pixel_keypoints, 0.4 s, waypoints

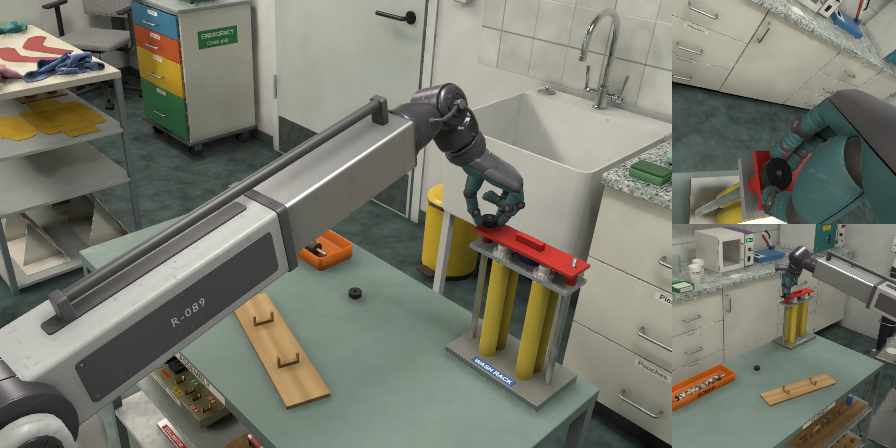R 262 -12 1145, -1 87 49, 100 -3 9, 22, tips 13 28 122, 23 66 123, 5 65 122, -8 29 65, -18 31 56. Base. Camera 818, 2 -87 -49

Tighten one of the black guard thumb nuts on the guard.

R662390499642496486662480513t501493500i500507500m501510501r499501506l501500504 B500500500
